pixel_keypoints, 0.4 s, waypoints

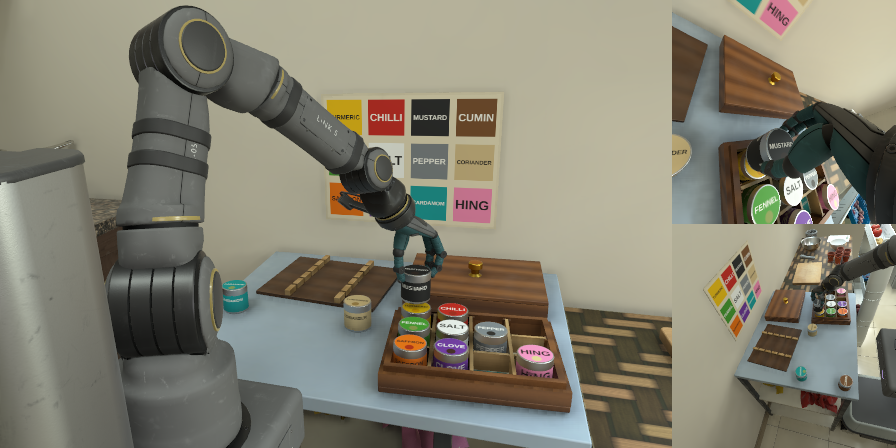R 135 81 900, 3 96 29, 87 -17 46, 44, tips 13 9 104, 17 65 105, 3 65 105. Base. Camera 478, -3 -95 -30

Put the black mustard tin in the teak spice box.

R658478456643590461664580457t500515498i500491499m500494499 B500500500
